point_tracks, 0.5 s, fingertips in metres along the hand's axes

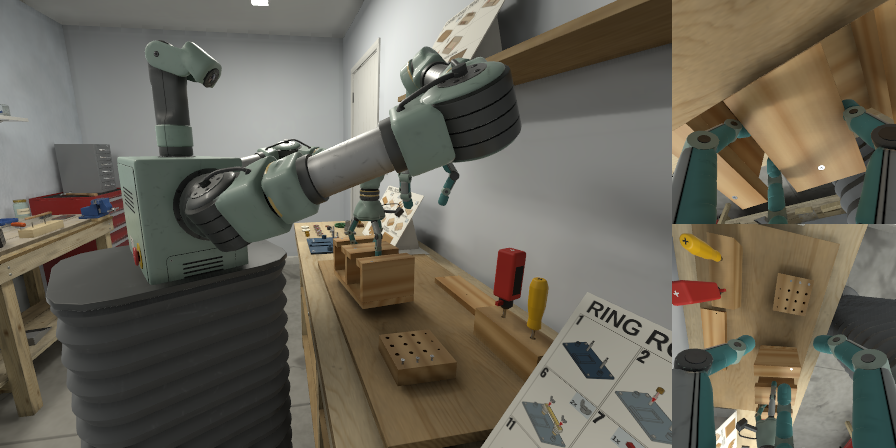R 171 -52 669, 1 98 22, -99 -3 16, 75, tips 0 -45 146, 39 23 147, -39 23 147. L 101 72 1007, 0 97 23, 29 22 -93, 85, tips 0 73 145, 29 -28 146, -25 -29 145. Base. Camera 462, -1 -97 -22
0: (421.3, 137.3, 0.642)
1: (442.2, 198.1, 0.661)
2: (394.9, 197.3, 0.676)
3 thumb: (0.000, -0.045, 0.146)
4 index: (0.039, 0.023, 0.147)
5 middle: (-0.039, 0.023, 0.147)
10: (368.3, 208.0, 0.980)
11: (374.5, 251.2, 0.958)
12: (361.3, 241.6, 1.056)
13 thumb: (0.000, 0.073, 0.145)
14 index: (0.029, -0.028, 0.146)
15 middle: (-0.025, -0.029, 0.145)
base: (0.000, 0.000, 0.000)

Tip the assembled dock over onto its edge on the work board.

0: (420.9, 137.1, 0.642)
1: (441.9, 197.9, 0.661)
2: (394.4, 197.1, 0.676)
4 index: (0.039, 0.023, 0.146)
10: (368.0, 206.8, 0.980)
11: (373.2, 249.2, 0.964)
12: (362.0, 241.3, 1.048)
13 thumb: (-0.001, 0.028, 0.144)
14 index: (0.032, 0.005, 0.140)
15 middle: (-0.023, 0.007, 0.137)
base: (-0.005, -0.010, 0.006)
